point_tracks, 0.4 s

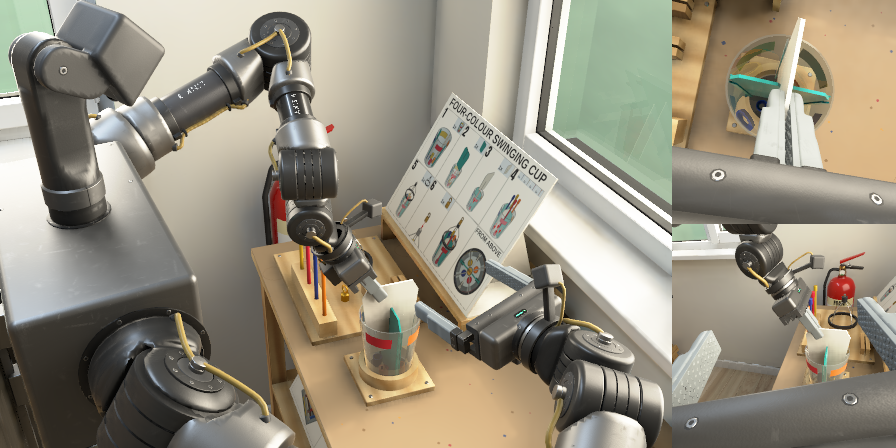R 159 85 970, -55 -36 75, 82 -42 40, 110. L 71 115 1281, 54 62 57, 30 50 -82, 2. Base. Camera 947, -2 -85 -52
0: (529.0, 333.8, 0.880)
1: (420.1, 313.2, 0.944)
2: (496.2, 267.0, 0.996)
10: (338.9, 248.5, 1.212)
11: (379.2, 294.8, 1.272)
12: (374.7, 287.4, 1.290)
base: (0.000, 0.000, 0.000)

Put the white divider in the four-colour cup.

0: (528.9, 333.8, 0.880)
1: (419.9, 313.3, 0.944)
2: (496.1, 267.1, 0.996)
10: (339.0, 250.8, 1.214)
11: (379.1, 296.6, 1.274)
12: (375.0, 289.7, 1.291)
